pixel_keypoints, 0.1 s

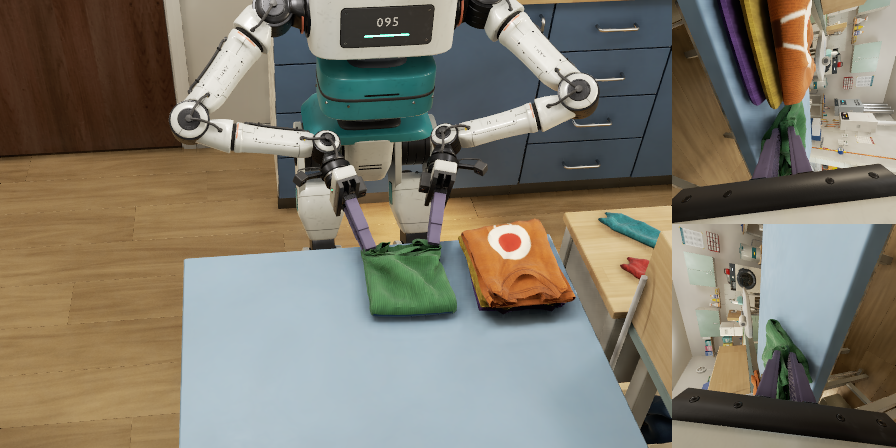R 68 48 1737, 35 84 -41, -6 45 89, 15. L 205 38 1754, -17 88 -45, 6 -45 -89, 15. Base. Camera 2037, 2 -75 -66

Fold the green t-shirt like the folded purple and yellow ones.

R510457505531521505529533505 L600448504597514503593527506 B500500500
